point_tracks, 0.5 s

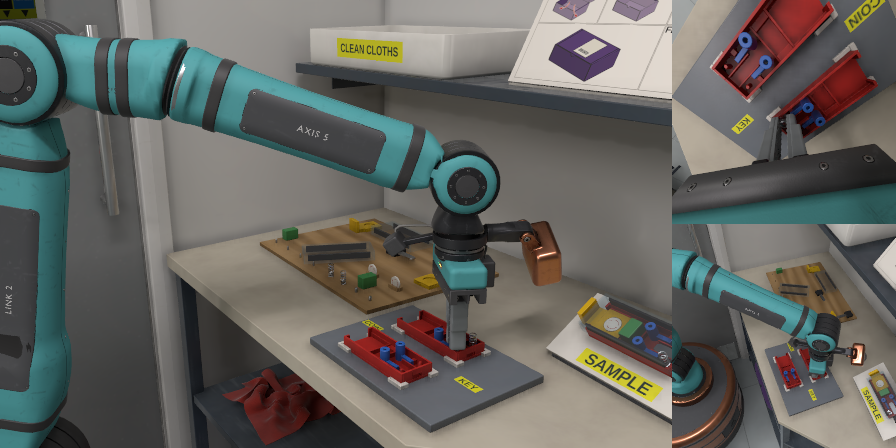R 163 154 935, 2 95 31, -7 -30 95, 10. Camera 482, -2 -95 -31
0: (458.0, 253.4, 0.898)
1: (457.5, 341.2, 0.921)
2: (452.4, 331.2, 0.949)

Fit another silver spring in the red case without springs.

0: (458.5, 249.0, 0.896)
1: (459.2, 339.7, 0.912)
2: (451.5, 324.7, 0.954)
